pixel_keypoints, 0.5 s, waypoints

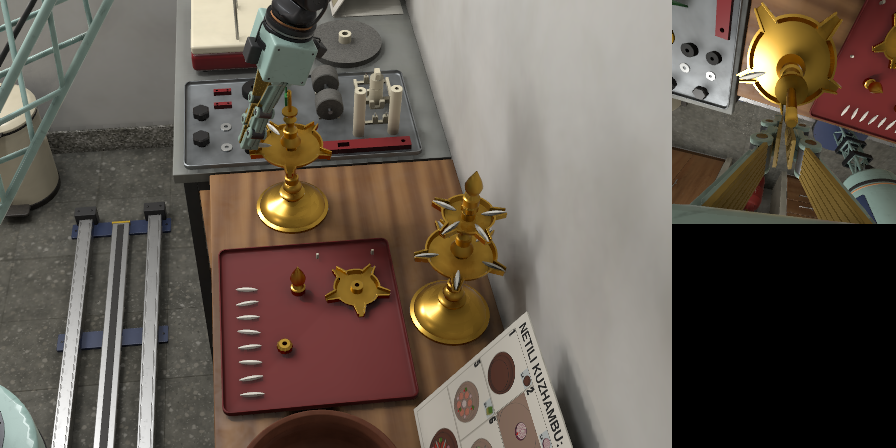R -162 -166 1595, -33 71 62, 30 70 -64, 6. Camera 1283, 2 -68 -74

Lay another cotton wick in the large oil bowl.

R432301507413369508417385506
